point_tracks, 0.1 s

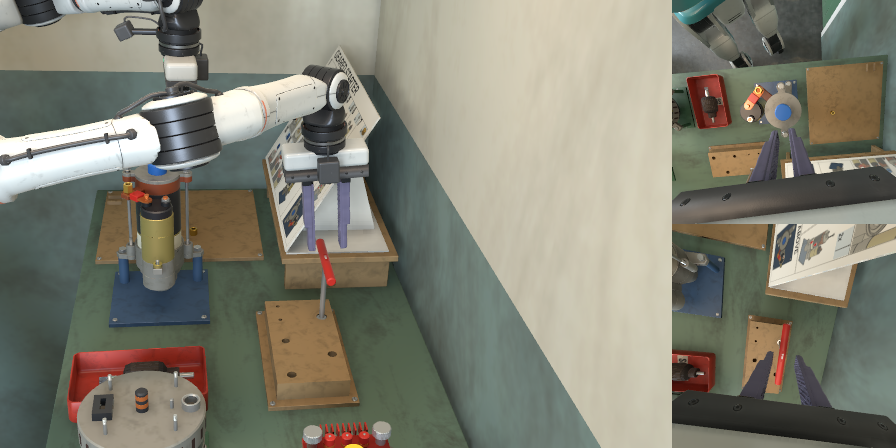R -15 26 1370, 1 88 48, 99 -9 13, 39. L -259 -127 1416, -7 88 47, -22 -48 85, 19. Base. Camera 846, 7 -88 -47
0: (324.4, 171.9, 1.312)
1: (307.7, 240.8, 1.366)
2: (344.0, 237.4, 1.374)
10: (178.6, 78.0, 1.359)
11: (179.0, 142.3, 1.432)
12: (180.4, 151.5, 1.399)
base: (0.000, 0.000, 0.000)

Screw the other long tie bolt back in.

0: (324.3, 171.8, 1.313)
1: (307.7, 240.7, 1.366)
2: (344.0, 237.3, 1.374)
10: (173.6, 77.1, 1.359)
11: (168.9, 142.1, 1.428)
12: (180.7, 150.1, 1.402)
